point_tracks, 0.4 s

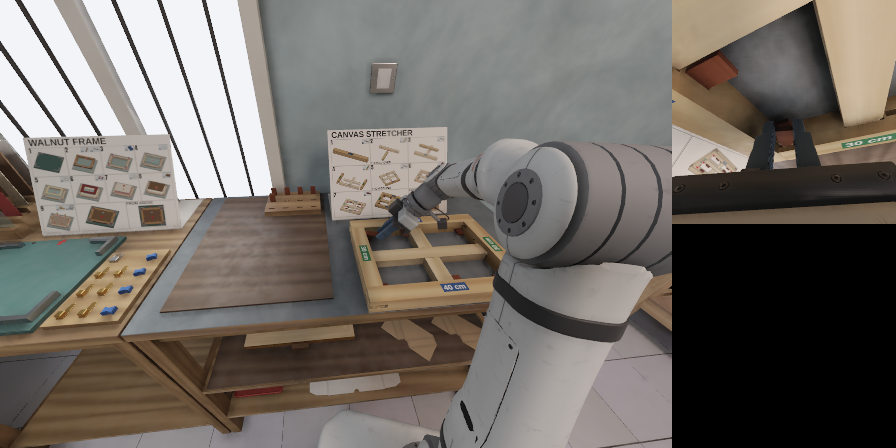R 136 28 670, -55 57 60, -25 58 -78, 19. Base. Camera 461, 0 -80 -60
0: (410.9, 207.6, 0.598)
1: (381.1, 228.5, 0.685)
2: (379.9, 236.4, 0.655)
base: (0.000, 0.000, 0.000)

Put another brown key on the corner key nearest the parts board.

0: (407.7, 206.8, 0.600)
1: (378.4, 227.9, 0.687)
2: (377.1, 235.5, 0.658)
